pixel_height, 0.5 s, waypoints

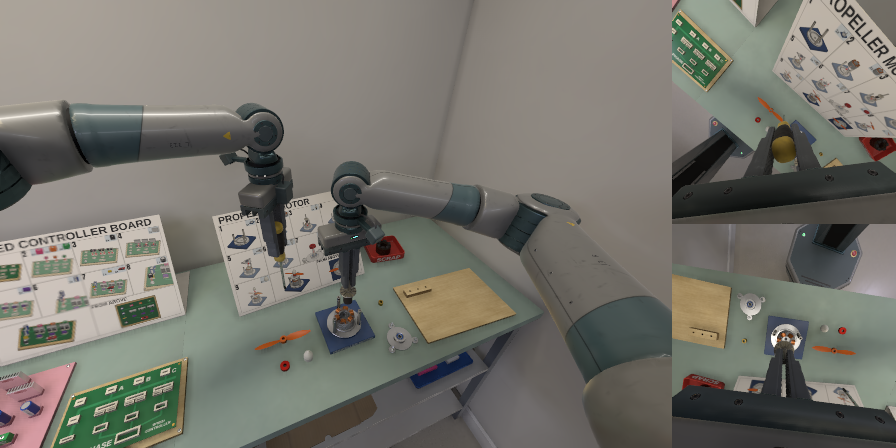R 30 479 446, 1 100 -1, -93 0 -36, 7. L -131 380 459, 0 100 0, 27 0 96, 29. Base. Camera 667, 0 57 82, 100 0 0

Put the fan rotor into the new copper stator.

R344283174500500501493 L277245287500500500490 B500500500
